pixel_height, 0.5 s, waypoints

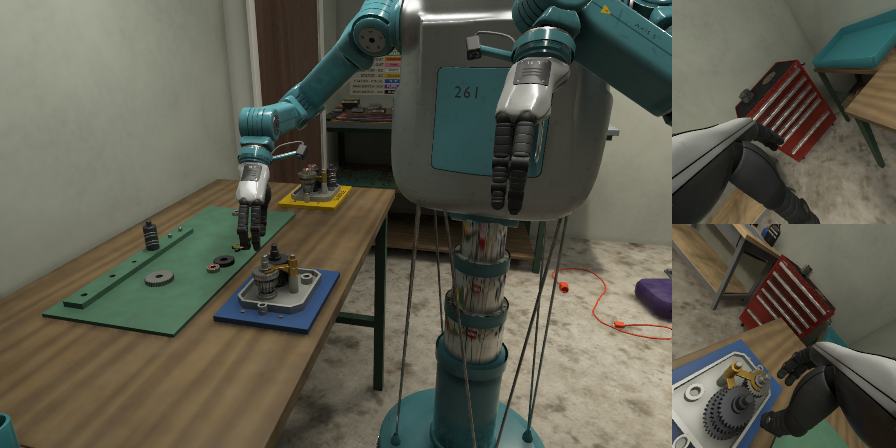R -157 344 816, -3 100 -2, -12 -2 -99, 51, tips 15 14 124, 24 80 126, 6 79 125. L 195 156 511, 0 100 0, 40 0 91, 96, tips 15 12 123, 21 -106 124, 4 -106 125. Base. Camera 471, -1 37 93, 100 2 0

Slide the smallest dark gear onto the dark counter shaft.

R234235105500570499501t500500500i500501500m500500500 L508183316
